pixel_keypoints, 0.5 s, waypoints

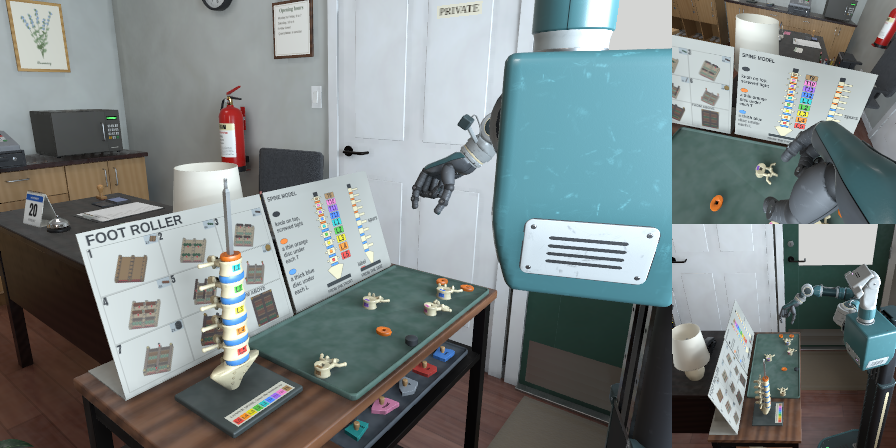R 205 -41 1082, -34 94 -4, -66 -21 73, 30, tips 15 16 124, 15 78 125, 6 44 75, -10 40 66, -21 39 59. Base. Camera 522, -1 -96 -27

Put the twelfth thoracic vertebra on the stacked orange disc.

R632481606622551612609544605t500500500i500499499m500499499r500500500l500500500 B500500500
